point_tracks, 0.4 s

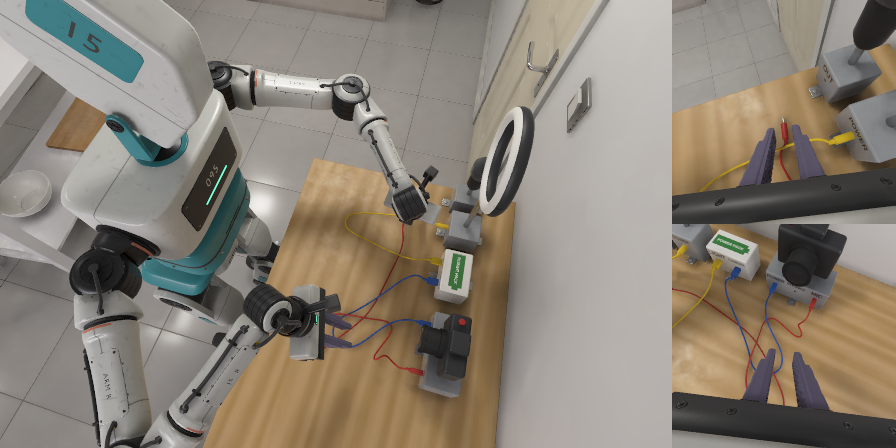R 18 237 806, 49 40 78, -1 89 -45, 28. L 218 -43 1049, 24 0 97, 89 39 -22, 27. Base. Camera 1827, -2 -46 -89
0: (313.2, 323.5, 0.713)
1: (343.4, 323.0, 0.817)
2: (343.4, 346.0, 0.795)
10: (411.8, 205.6, 0.933)
11: (421.8, 210.6, 1.044)
12: (405.9, 204.2, 1.055)
base: (0.000, 0.000, 0.000)

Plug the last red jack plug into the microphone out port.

0: (313.3, 323.5, 0.713)
1: (343.4, 323.0, 0.817)
2: (343.5, 346.0, 0.795)
10: (411.3, 208.6, 0.959)
11: (421.1, 213.2, 1.071)
12: (405.6, 206.9, 1.081)
